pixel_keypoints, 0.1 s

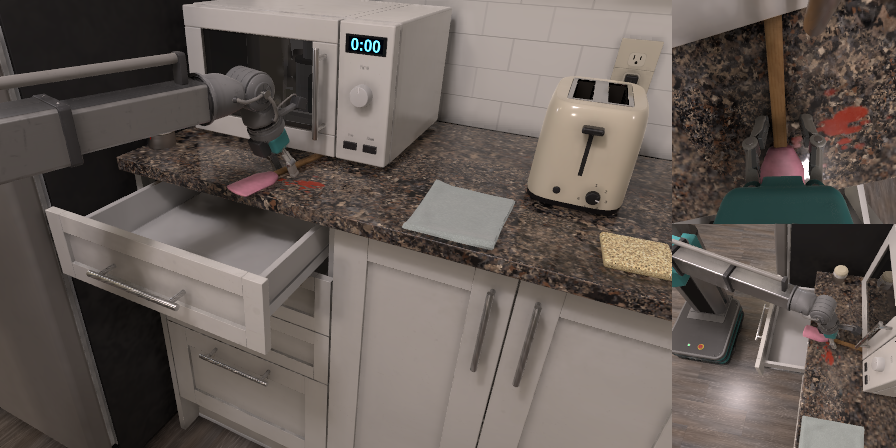R -103 -111 1001, 24 63 74, 79 32 -53, 34. Camera 1318, 3 -87 -49

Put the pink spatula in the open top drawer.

R428347500445414491452418509
